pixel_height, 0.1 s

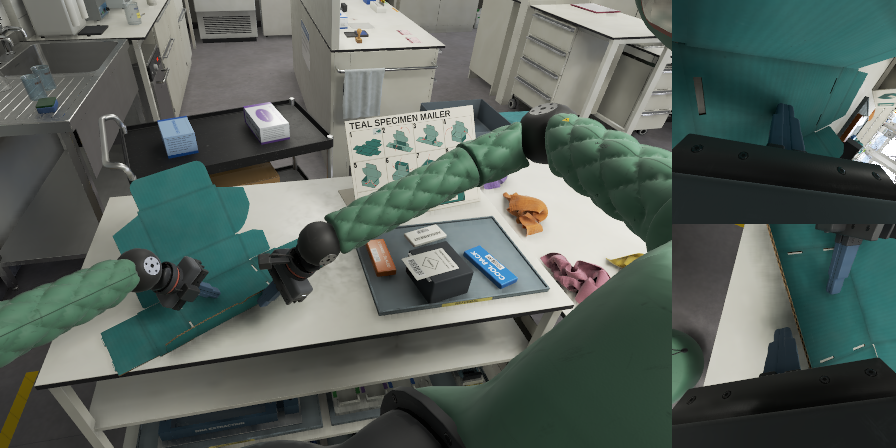R -148 715 620, -60 80 -2, -51 -36 78, 0. L -281 759 680, 51 76 41, 60 -65 46, 0. Base. Camera 774, 1 62 78, 100 -2 0

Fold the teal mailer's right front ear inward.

R268299056482520493500 L214295007498501500501
